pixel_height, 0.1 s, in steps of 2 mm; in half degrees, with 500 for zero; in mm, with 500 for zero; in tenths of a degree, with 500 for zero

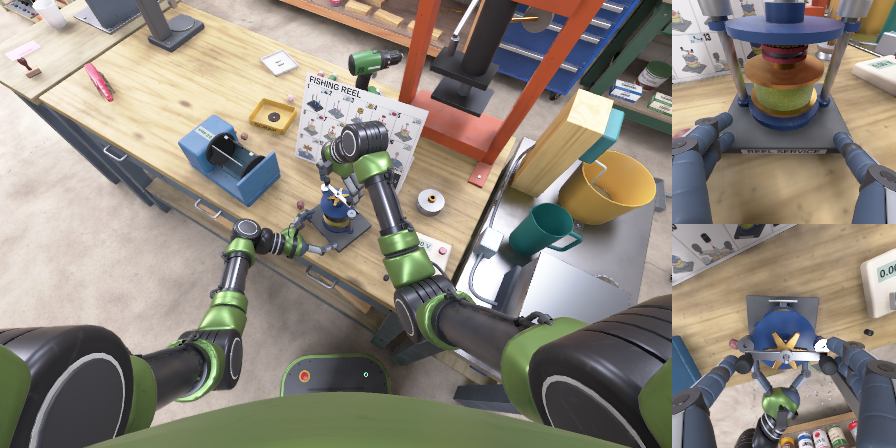R 8 717 482, 2 100 -4, 74 -4 -67, 100, tips 0 -59 145, 12 54 147, -12 62 146. L -44 868 432, 68 45 58, 62 7 -78, 109, tips 0 64 145, 12 -63 147, -12 -63 146. Base. Camera 1802, 0 89 46, 100 0 0

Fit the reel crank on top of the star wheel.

R338187543500500500499t500500500i500500500 L320231461499500503499t500500500i500501500m500500500 B500500500
